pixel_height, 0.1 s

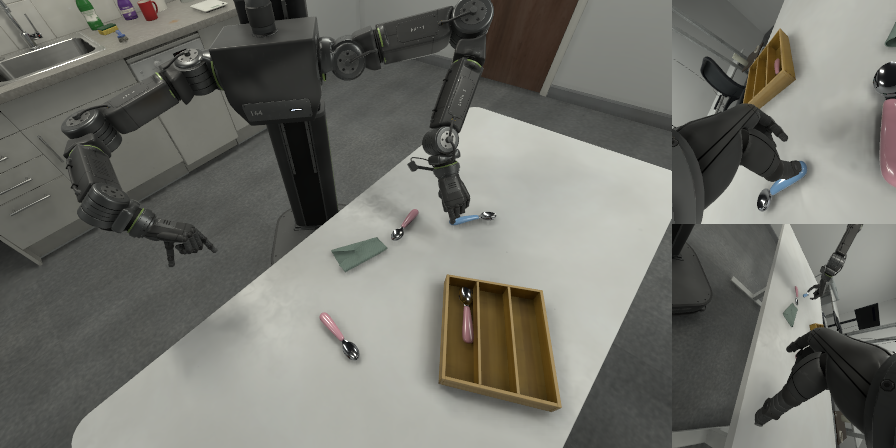R -392 570 411, 11 94 -32, 94 0 33, 61, tips 13 -11 103, 13 89 104, 5 37 63, -9 33 56, -18 32 50. L 247 660 565, 17 98 3, -15 0 99, 19, tips 13 -17 104, 13 -62 105, 5 -36 62, -8 -34 55, -17 -33 50. Camera 714, -7 76 64, 100 10 0

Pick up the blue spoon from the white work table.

R192255144500500500499t500500500i500500500m500500500r500500500l500500500 L455213040500500500501t500500500i500500500m500500500r500499500l500500500
